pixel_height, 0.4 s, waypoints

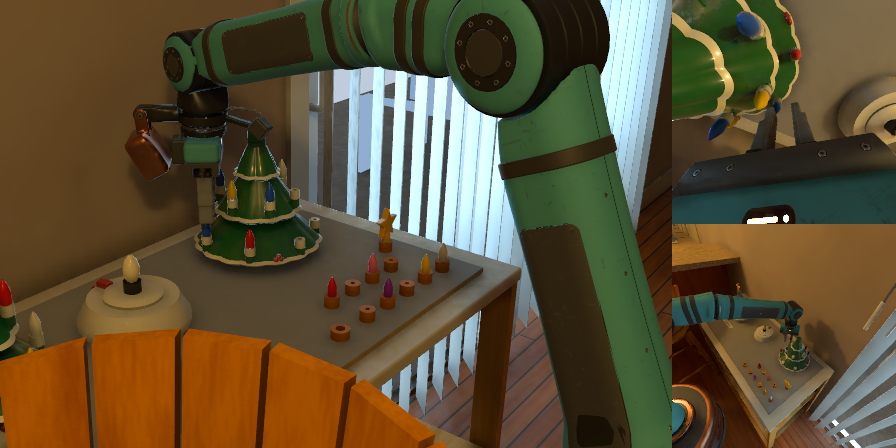R -180 518 1227, 0 100 0, 6 0 -100, 22. Camera 613, 1 40 92, 100 -2 0

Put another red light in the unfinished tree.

R236225102500562500500
